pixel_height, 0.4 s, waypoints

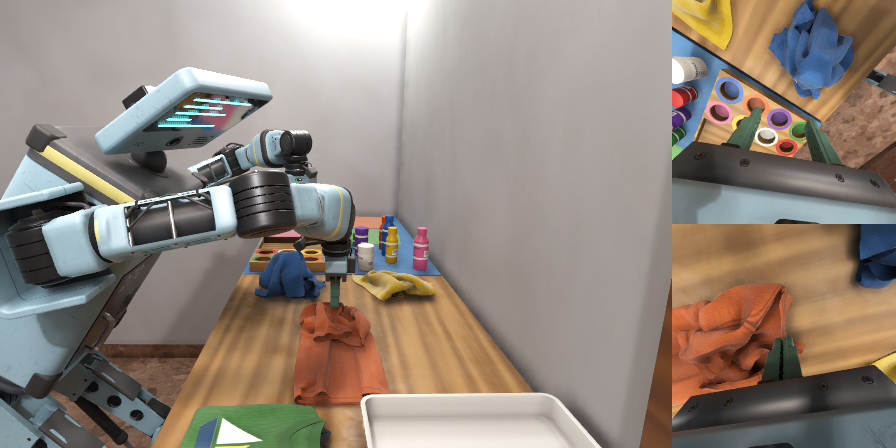R 4 408 993, -1 100 7, -2 -7 100, 2. L -111 264 1290, 0 100 0, -93 0 -38, 60. Base. Camera 455, 0 22 98, 100 -2 0

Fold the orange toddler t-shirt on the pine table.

R333306024494500499498 L295214191 B500500500
